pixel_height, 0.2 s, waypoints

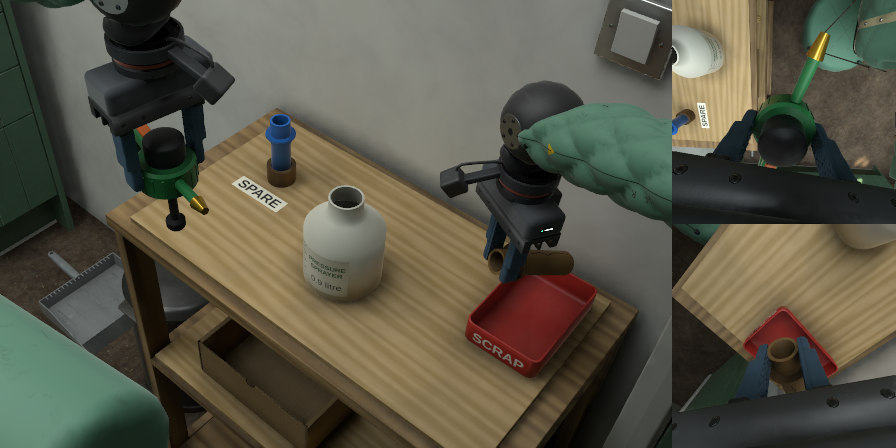R 224 687 647, -3 100 -1, -34 0 94, 30. L -160 512 610, 0 100 0, -77 0 -64, 61. Camera 847, 2 70 72, 100 -3 0

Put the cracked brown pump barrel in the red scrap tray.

R512285124507480485470 L164162335500500500490
